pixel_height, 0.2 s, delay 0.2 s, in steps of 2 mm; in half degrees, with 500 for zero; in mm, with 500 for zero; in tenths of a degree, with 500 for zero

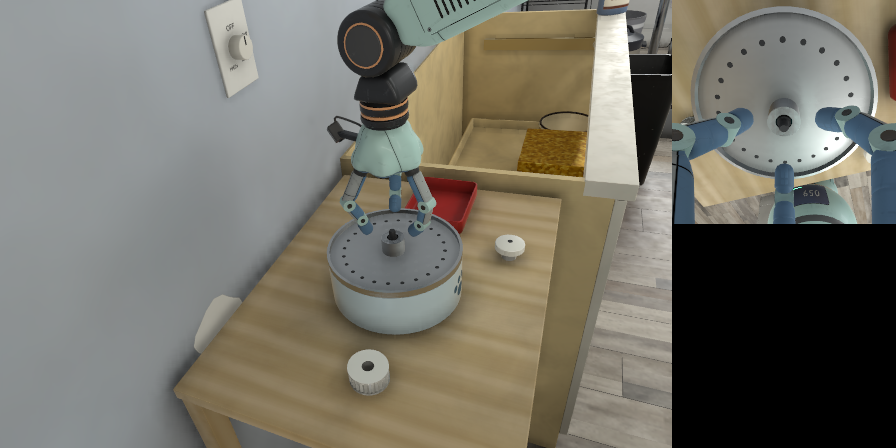R 29 398 570, -1 100 0, 95 1 30, 59, tips 0 -37 146, 33 19 147, -33 19 146. Base. Camera 1373, -7 57 82, 99 13 0

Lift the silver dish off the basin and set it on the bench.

R391235471500500500486t500507500i493496500m506496500 B500500500
